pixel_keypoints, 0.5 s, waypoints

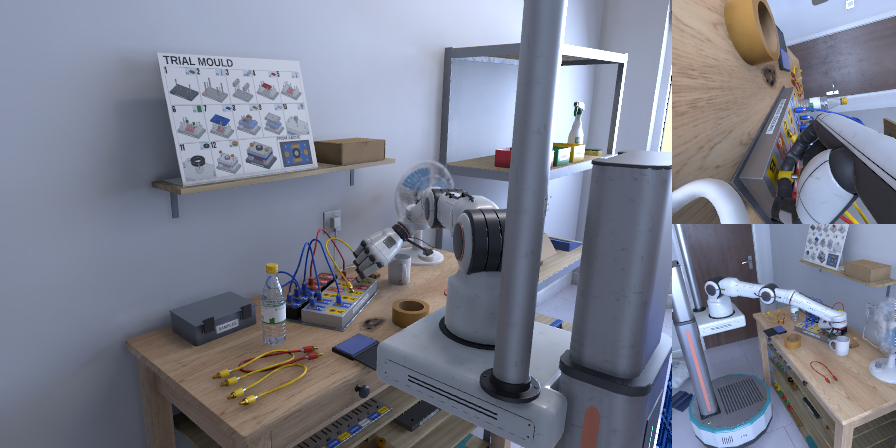R 77 185 1658, -62 68 40, -41 15 -90, 0, tips 22 51 153, 26 80 156, 9 64 89, -15 61 79, -32 59 72. Base. Camera 641, 0 -97 -25

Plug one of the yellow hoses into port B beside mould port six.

R547545500524579500522581500t507528483i507468480m500500499r500500500l501500500 B500501500
